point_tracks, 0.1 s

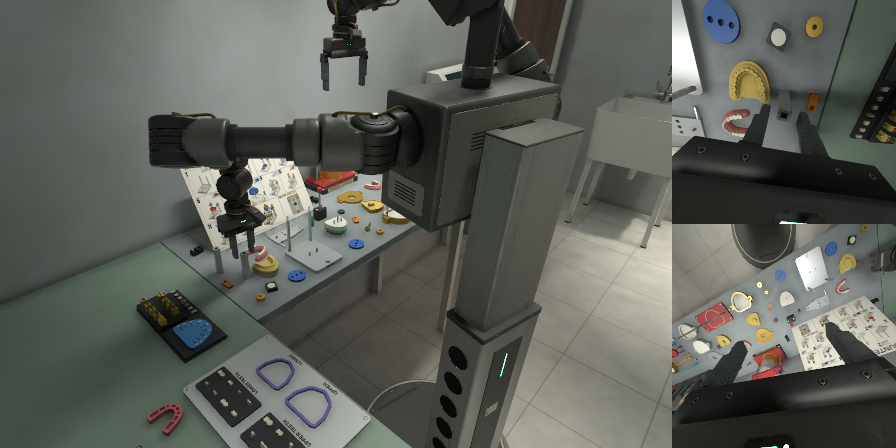R 23 -397 1208, 0 87 50, -85 27 -46, 110. L -260 76 1200, 0 87 50, -78 31 -54, 38. Base. Camera 755, 0 -87 -50
0: (343.7, 36.5, 1.148)
1: (362.1, 80.0, 1.238)
2: (323.5, 85.2, 1.178)
10: (237.7, 212.4, 1.140)
11: (233.0, 253.6, 1.184)
12: (251.6, 246.5, 1.216)
base: (0.000, 0.000, 0.000)

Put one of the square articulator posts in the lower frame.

0: (343.6, 36.6, 1.148)
1: (362.0, 80.1, 1.238)
2: (323.5, 85.3, 1.178)
10: (238.3, 218.4, 1.149)
11: (233.6, 259.1, 1.193)
12: (252.2, 251.8, 1.225)
base: (0.000, 0.000, -0.001)
